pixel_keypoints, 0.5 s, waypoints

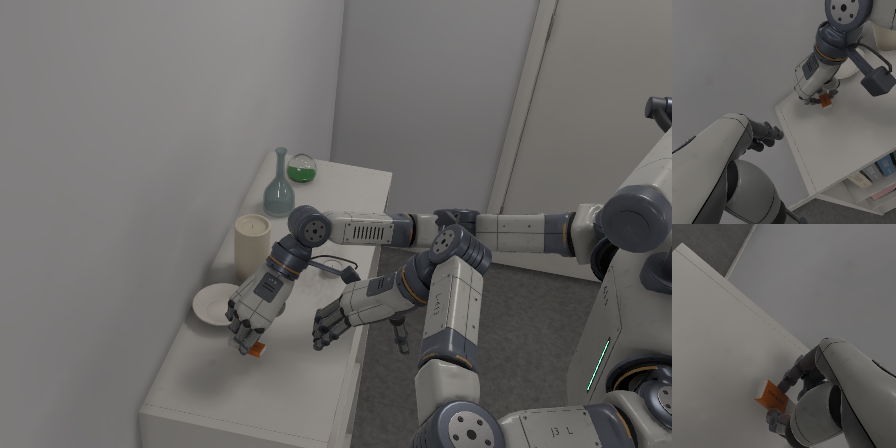R -143 197 1275, -35 69 64, -43 49 -76, 8, tips 16 30 123, 16 64 125, 6 44 68, -10 40 61, -21 40 55. L 39 165 1097, -8 79 61, 98 18 -10, 96, tips 15 12 123, 21 -106 124, 4 -106 125, -13 -107 122, -28 -104 102. Camera 987, 8 -79 -61

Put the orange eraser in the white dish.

R424565513404628509394634515t500505499i500495499m500501496r500501497l500500498 L536577500
